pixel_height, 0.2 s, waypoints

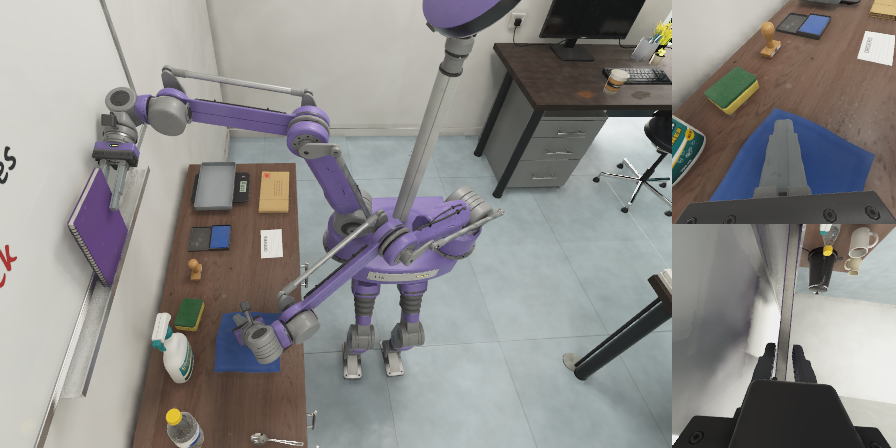R -438 666 598, 2 34 -94, 100 5 4, 21. L -222 1140 592, -45 64 62, 81 0 59, 0. Camera 1224, 5 76 65, 100 -6 0

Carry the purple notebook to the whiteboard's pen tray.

R105200559500501500507 L237317084
